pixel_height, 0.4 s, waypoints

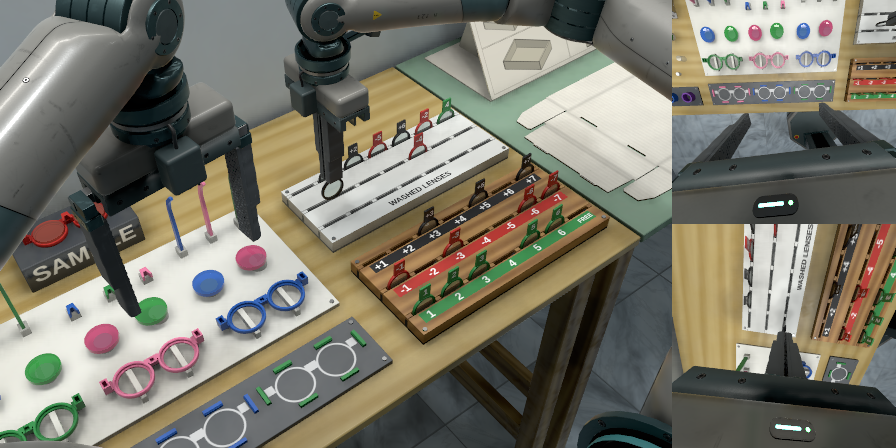R -39 669 788, 0 100 1, 57 1 -82, 2. L -164 508 471, 0 100 0, 75 0 66, 128. Base. Camera 771, -3 70 71, 100 5 0

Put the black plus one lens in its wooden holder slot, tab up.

R371220073499500499498 L190260263 B500500500
